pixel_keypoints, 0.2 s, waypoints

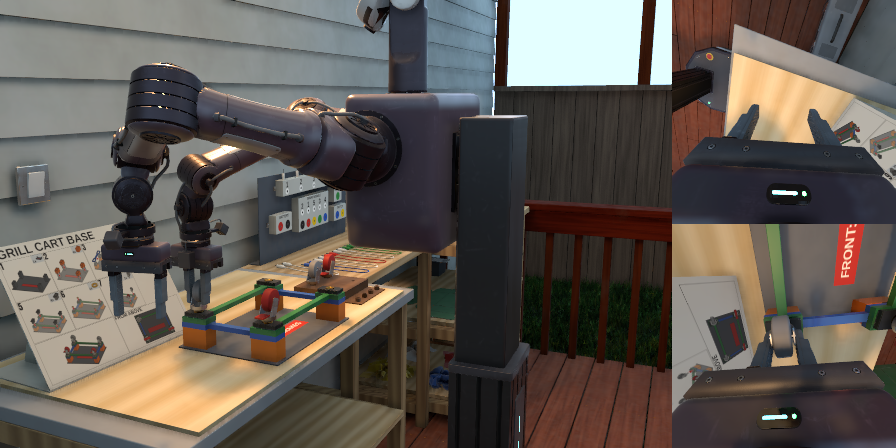R -308 165 1576, 1 99 17, 89 7 -44, 29. L -347 152 1247, 1 98 18, -98 -3 22, 70. Base. Camera 564, 0 -98 -18

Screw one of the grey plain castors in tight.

R360530500355607499370610501 L300528500 B500500500
